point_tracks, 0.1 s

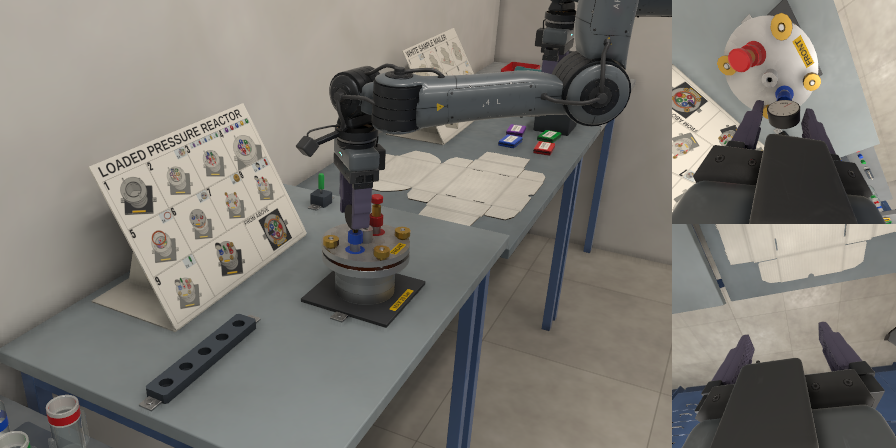R 476 -310 1617, -1 90 43, 47 -38 80, 94. L 31 -19 1232, -1 90 43, 28 42 -86, 56. Base. Camera 1510, 1 -90 -43
0: (559.0, 26.7, 1.565)
1: (545.2, 88.1, 1.571)
2: (557.1, 76.5, 1.662)
10: (355.2, 144.1, 1.180)
11: (360.5, 221.4, 1.199)
12: (346.9, 202.8, 1.265)
base: (0.000, 0.000, 0.000)

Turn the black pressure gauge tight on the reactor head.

0: (559.0, 26.6, 1.565)
1: (545.1, 88.0, 1.571)
2: (557.1, 76.4, 1.662)
10: (356.0, 144.0, 1.180)
11: (370.0, 219.3, 1.206)
12: (338.9, 204.6, 1.258)
